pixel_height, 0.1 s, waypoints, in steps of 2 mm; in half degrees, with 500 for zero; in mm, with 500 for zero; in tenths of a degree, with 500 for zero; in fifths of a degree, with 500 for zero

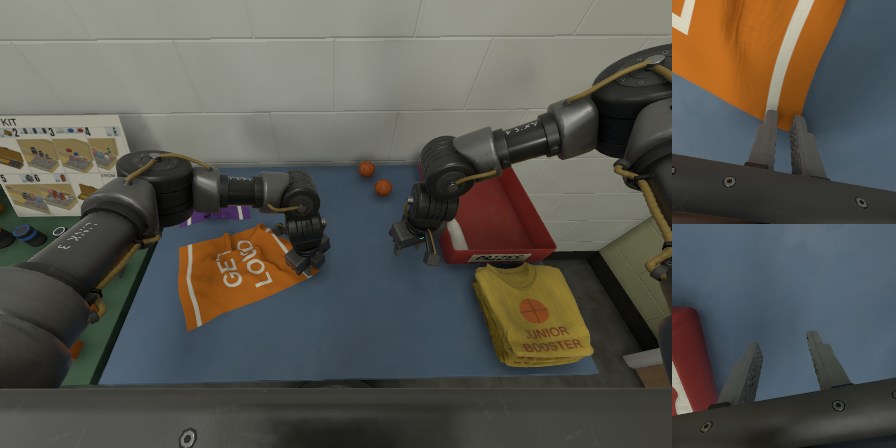R 180 598 353, 0 99 10, -95 3 -31, 46. L -70 689 341, -1 100 0, 69 0 73, 15. Base. Head 0 54. Camera 1509, 0 81 58, 100 0 0

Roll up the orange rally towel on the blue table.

R403248455500501500500 L309266415500500500501 B500500500
